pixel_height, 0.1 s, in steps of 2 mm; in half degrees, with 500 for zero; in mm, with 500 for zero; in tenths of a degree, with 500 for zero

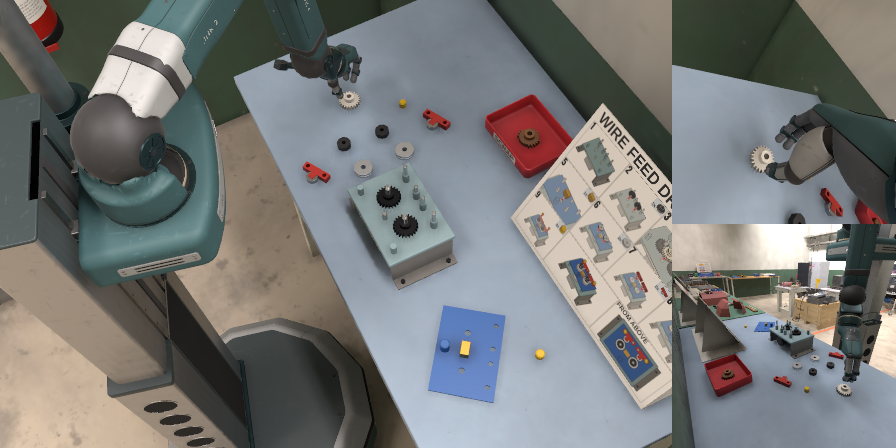R -130 1219 1049, 0 100 0, 46 0 89, 33, tips 15 23 125, 24 71 125, 6 70 125. Base. Camera 2138, -10 86 50, 99 12 0

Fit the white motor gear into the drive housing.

R344084458500500500501t500500500i500500500m500500500 B500500500
